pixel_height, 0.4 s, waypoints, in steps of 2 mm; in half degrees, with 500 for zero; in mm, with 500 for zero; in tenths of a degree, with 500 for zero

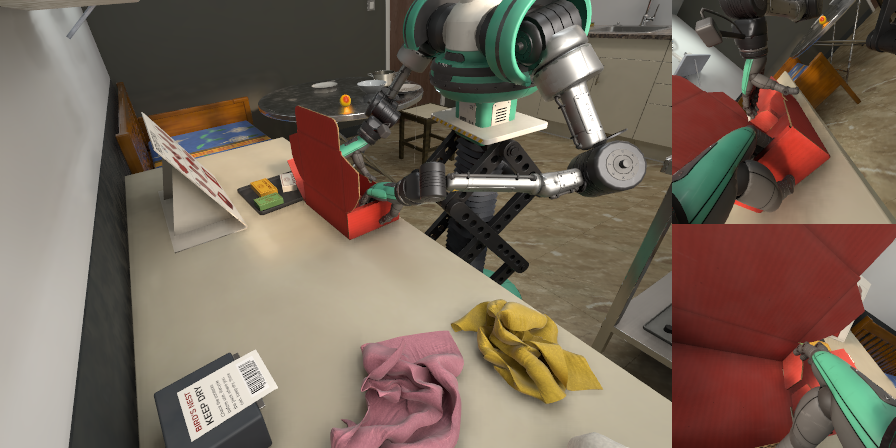R -12 441 904, -11 99 -9, -99 -11 -4, 96, tips 15 -36 106, 21 130 107, 4 131 108, -13 131 104, -31 125 83. L 72 466 741, -28 94 18, 47 30 -83, 8, tips 16 -38 122, 21 -61 125, 4 -61 125, -13 -63 121, -27 -66 109. Base. Camera 1298, -4 54 84, 100 8 0

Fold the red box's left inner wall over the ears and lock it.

R344183426500500498500t500499499i500499501m499492505r500500500l501500501 L379212424488490525498t500499499i500501500m500500500r500500500l500500500 B500500500
